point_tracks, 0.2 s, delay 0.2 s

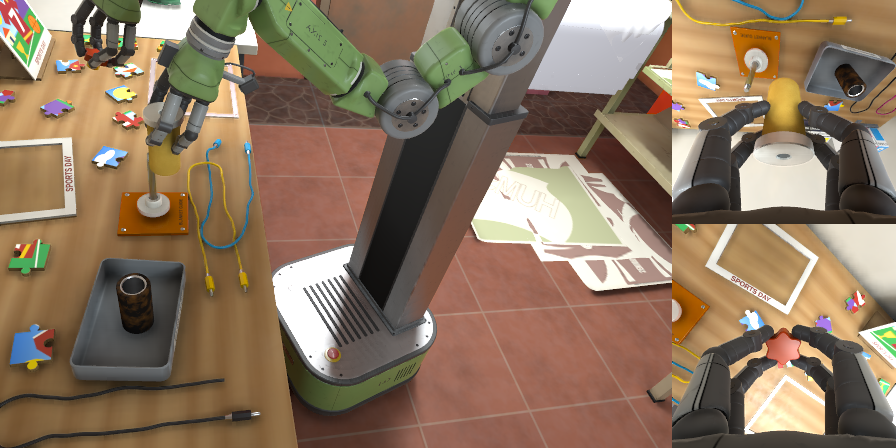R -437 -307 947, -51 71 48, -72 -66 21, 19, tips 19 -18 145, 18 16 145, -18 15 144, -18 -16 145. L -253 -134 765, -54 68 50, 28 70 -66, 29, tips 19 22 146, 18 -23 146, -18 -22 146, -18 21 145. Base. Camera 706, 18 -71 -68
0: (115.7, -6.0, 0.889)
1: (102.1, 61.1, 0.943)
2: (88.9, 48.6, 0.951)
3: (0.019, -0.018, 0.145)
4: (0.018, 0.016, 0.145)
5: (-0.018, 0.015, 0.144)
6: (-0.018, -0.016, 0.145)
10: (196.4, 64.4, 0.705)
11: (164.4, 142.0, 0.749)
12: (162.5, 122.8, 0.781)
13: (0.019, 0.022, 0.146)
14: (0.018, -0.023, 0.146)
15: (-0.018, -0.022, 0.146)
16: (-0.018, 0.021, 0.145)
base: (0.000, 0.000, 0.000)

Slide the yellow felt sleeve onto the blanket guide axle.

0: (115.7, -6.1, 0.890)
1: (99.6, 58.6, 0.945)
2: (91.5, 50.9, 0.950)
3: (0.018, -0.006, 0.140)
4: (0.018, -0.002, 0.137)
5: (-0.018, -0.001, 0.137)
6: (-0.018, 0.002, 0.137)
10: (176.3, 43.8, 0.736)
11: (144.9, 113.4, 0.790)
12: (148.1, 101.3, 0.814)
13: (0.019, 0.010, 0.142)
14: (0.018, -0.004, 0.139)
15: (-0.018, -0.004, 0.139)
16: (-0.018, 0.003, 0.139)
